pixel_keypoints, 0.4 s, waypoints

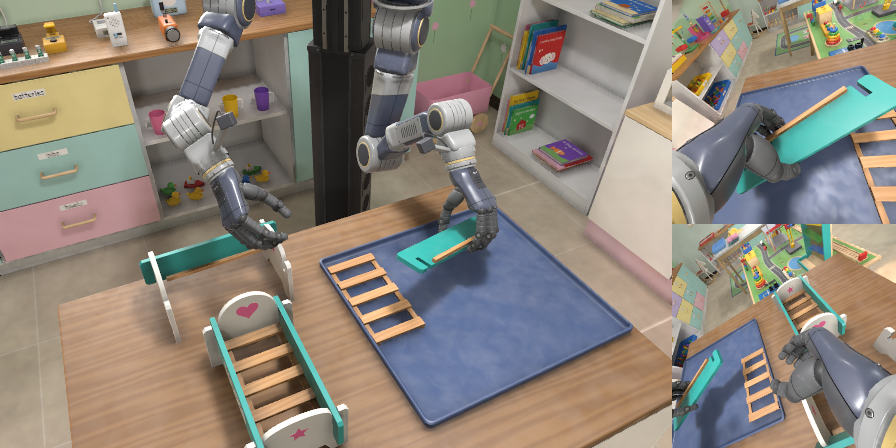R -98 1 985, 83 39 41, -13 83 -54, 34, tips 15 22 124, 21 72 126, 4 72 125, -13 72 122, -27 74 109. L 243 27 1086, -22 87 44, -69 -46 56, 56, tips 15 -10 125, 21 -80 125, 4 -81 125, -12 -80 122, -27 -79 109. Base. Camera 1609, -1 -77 -64

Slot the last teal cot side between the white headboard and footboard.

R421467509490486471479527486t500499500i500500500m500500500r500500500l499500500 L602434475562511440591532459t500487499i500506499m500503499r500503499l500501500
